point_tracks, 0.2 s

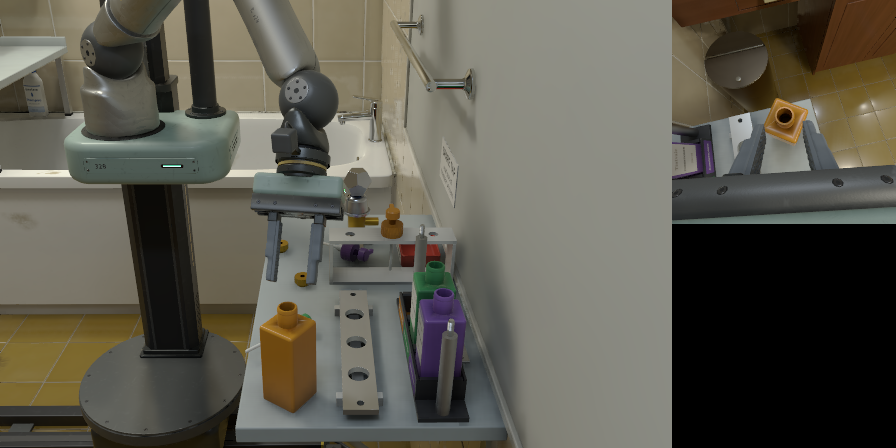R -54 61 795, -9 98 -16, -99 -7 12, 39. Camera 572, 0 -90 -44
0: (300.2, 177.7, 0.814)
1: (314.6, 274.1, 0.791)
2: (267.8, 270.5, 0.798)

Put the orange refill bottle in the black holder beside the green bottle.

0: (299.4, 181.1, 0.813)
1: (313.7, 277.7, 0.790)
2: (266.9, 274.1, 0.797)
